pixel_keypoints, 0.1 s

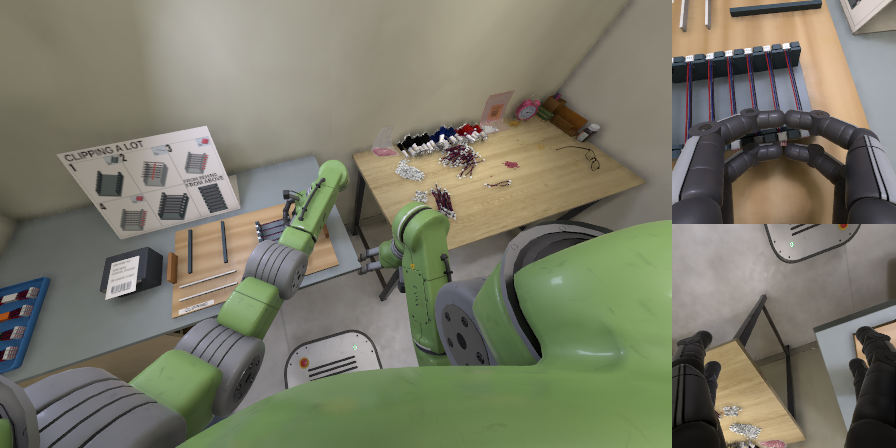R 148 118 621, 0 44 90, -100 -3 2, 126, tips 18 -79 144, 18 79 144, -18 79 144, -18 -78 144. L -165 -8 775, -64 49 59, -15 -84 53, 0, tips 18 7 130, 18 -7 130, -18 -9 131, -18 9 131. Base. Camera 710, 0 -53 -85

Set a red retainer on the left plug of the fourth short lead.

R563541500578563500526561500t500500500i500500500m500501500r500500499 L471467500t500499499i500502499m500504498r500497498 B500500500
